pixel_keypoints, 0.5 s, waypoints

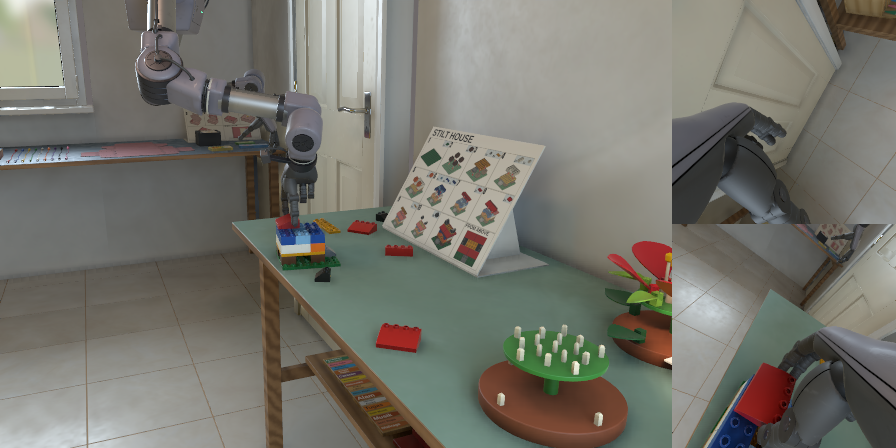R -99 -17 1344, 1 98 22, -21 -21 95, 62, tips 16 8 124, 24 84 125, 5 84 125, -12 43 55, -28 40 51. L -282 -280 2096, -49 77 42, -87 -42 -25, 96, tips 15 12 123, 26 -105 124, 5 -106 125, -16 -106 122, -39 -101 104. Base. Camera 428, 0 -97 -26

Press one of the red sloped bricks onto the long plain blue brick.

R454409499458494493453481505t500492500i501509500m500509500r500498506l501498504 L435338500405369500434392500l500499499 B500500500
